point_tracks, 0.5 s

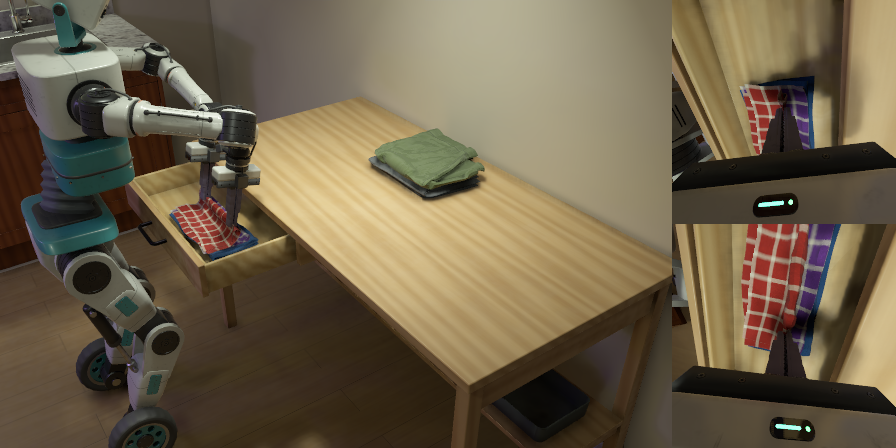R -299 -6 1960, -15 90 41, 83 -11 55, 2. L -399 -88 2096, -14 91 39, 83 -11 55, 3. Base. Camera 1771, -2 -85 -53
0: (234.4, 182.0, 1.911)
1: (227.0, 221.2, 1.954)
2: (234.1, 220.4, 1.967)
10: (207.3, 157.2, 2.048)
11: (208.0, 194.0, 2.102)
12: (201.2, 194.7, 2.089)
base: (0.000, 0.000, 0.000)

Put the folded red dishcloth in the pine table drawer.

0: (239.1, 186.3, 1.924)
1: (233.6, 224.8, 1.971)
2: (240.0, 223.7, 1.982)
10: (211.8, 161.2, 2.061)
11: (214.5, 197.1, 2.119)
12: (206.8, 198.2, 2.105)
